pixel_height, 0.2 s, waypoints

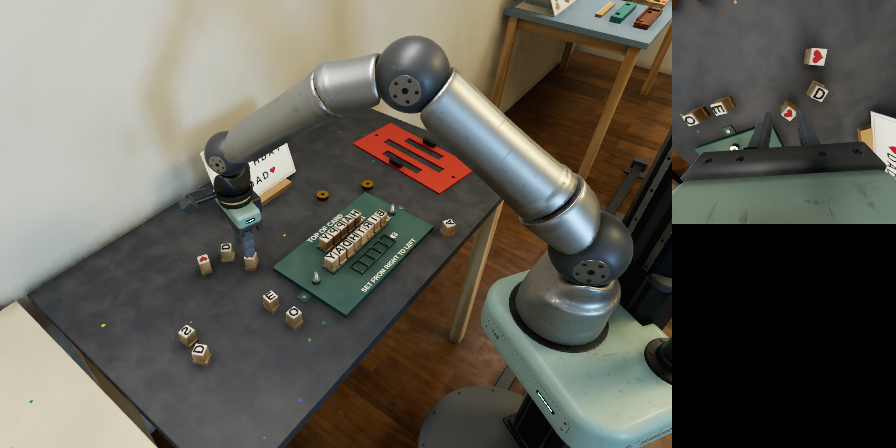R -188 721 724, 1 100 -1, -57 1 82, 34. Base. Camera 786, 0 68 74, 100 0 0

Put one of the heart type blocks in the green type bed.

R216246057501511500500 B500500500
